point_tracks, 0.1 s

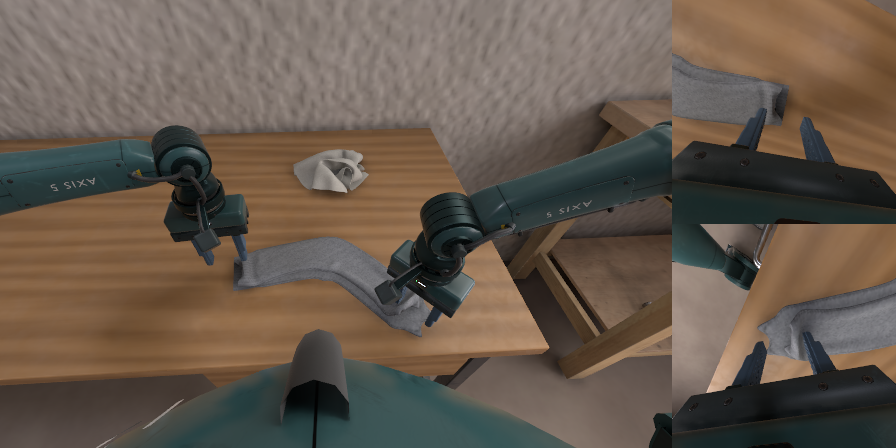R 135 142 500, 0 67 74, -73 -50 46, 52. L -197 56 527, 0 68 73, -99 12 -11, 48. Base. Head -3 47. Camera 1292, 0 -68 -73
0: (431.3, 266.4, 0.411)
1: (432.9, 319.8, 0.484)
2: (397.0, 293.2, 0.516)
10: (203.3, 205.5, 0.440)
11: (205.6, 256.6, 0.523)
12: (244.5, 251.7, 0.531)
base: (0.000, 0.000, 0.000)
head: (-0.050, 0.819)

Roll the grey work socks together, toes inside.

0: (432.1, 266.9, 0.411)
1: (434.5, 321.0, 0.482)
2: (396.9, 293.2, 0.517)
10: (197.5, 199.5, 0.430)
11: (200.6, 252.5, 0.513)
12: (240.6, 247.7, 0.521)
